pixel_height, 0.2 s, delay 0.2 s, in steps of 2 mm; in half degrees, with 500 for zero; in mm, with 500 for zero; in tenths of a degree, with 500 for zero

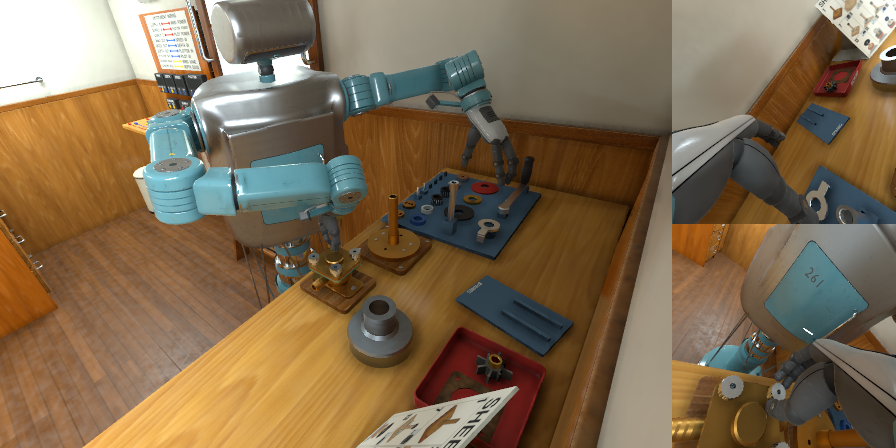R -51 456 648, 1 100 1, -30 0 95, 26, tips 15 26 124, 23 68 125, 7 66 125. L 302 345 720, 0 100 0, -44 0 90, 96, tips 15 12 123, 24 -106 124, 6 -106 125. Base. Camera 1397, -5 54 84, 100 9 0

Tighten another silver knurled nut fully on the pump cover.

R332241469499489500495t500498500i500494500m500492500 L482169526t500500500i500501500m500500500 B500500500
